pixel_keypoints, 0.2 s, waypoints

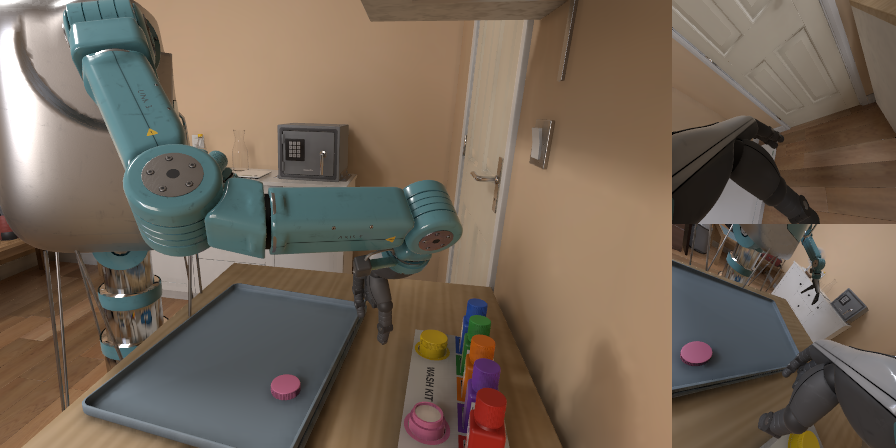R 55 151 616, -1 96 29, -36 -27 89, 41, tips 15 9 125, 15 85 125, 6 44 74. L -284 -6 1326, -2 96 28, -93 9 -37, 96, tips 15 12 123, 21 -106 124, 4 -106 125. Base. Camera 419, 2 -96 -28

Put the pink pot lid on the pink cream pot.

R499545474508669479489643468t500499500i500500500m499500500 L413443500 B500500500
